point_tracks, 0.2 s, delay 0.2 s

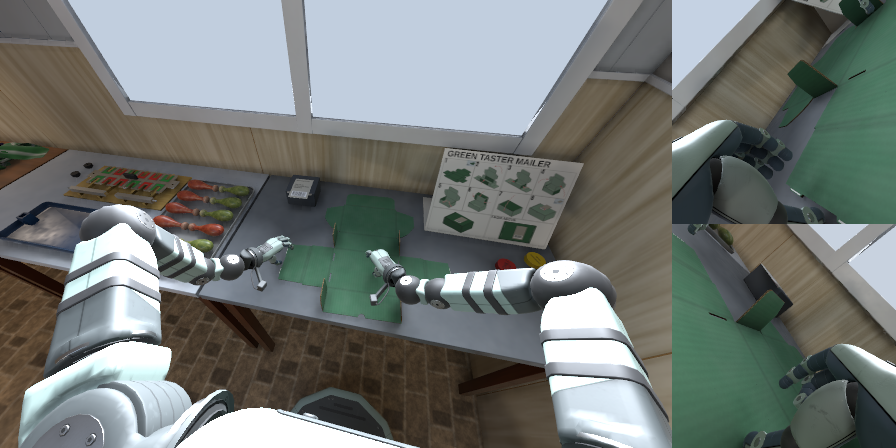R 116 133 771, -14 31 94, -32 -91 25, 32, tips 13 9 104, 12 70 105, 5 37 62, -8 34 56. L -174 104 799, 26 34 90, -56 82 -15, 48, tips 13 -9 105, 18 -70 106, 4 -70 105, -10 -70 102. Base. Camera 697, 0 -66 -76
0: (382.4, 257.2, 0.658)
1: (373.1, 271.0, 0.764)
2: (367.5, 256.0, 0.777)
3: (0.013, 0.009, 0.104)
4: (0.012, 0.070, 0.105)
5: (0.005, 0.037, 0.062)
6: (-0.008, 0.034, 0.056)
10: (265.3, 244.2, 0.690)
11: (278.0, 261.9, 0.793)
12: (289.9, 245.2, 0.804)
13: (0.013, -0.009, 0.105)
14: (0.018, -0.070, 0.106)
15: (0.004, -0.070, 0.105)
16: (-0.010, -0.070, 0.102)
base: (0.000, 0.000, 0.000)

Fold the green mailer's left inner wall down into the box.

0: (382.4, 258.2, 0.661)
1: (373.4, 272.2, 0.767)
2: (367.4, 256.2, 0.781)
3: (0.013, 0.005, 0.105)
6: (-0.008, 0.034, 0.055)
10: (268.5, 244.2, 0.692)
11: (280.9, 261.8, 0.795)
12: (292.7, 245.0, 0.805)
13: (0.013, -0.008, 0.104)
